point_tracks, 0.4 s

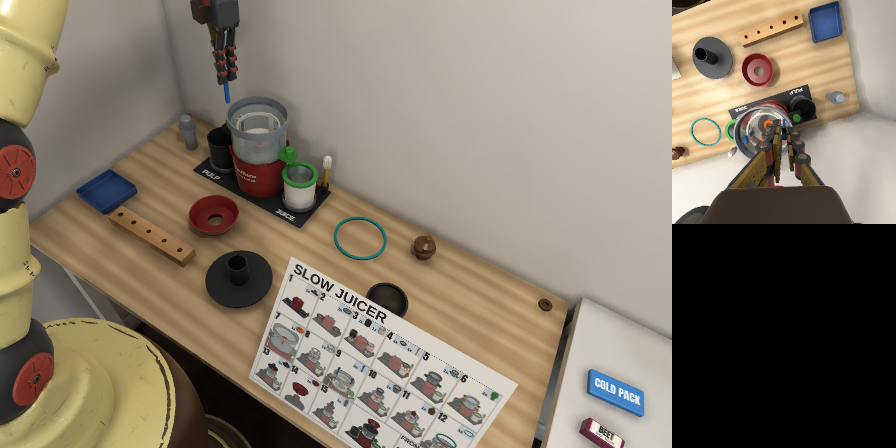R -252 -341 964, -9 62 78, -69 -60 40, 6. Base. Camera 904, 9 -62 -78
0: (216.5, 18.4, 0.870)
1: (226.6, 74.2, 0.958)
2: (219.7, 68.8, 0.969)
base: (0.000, 0.000, 0.000)

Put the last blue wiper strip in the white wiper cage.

0: (226.2, 16.7, 0.886)
1: (235.0, 70.5, 0.977)
2: (228.0, 67.3, 0.982)
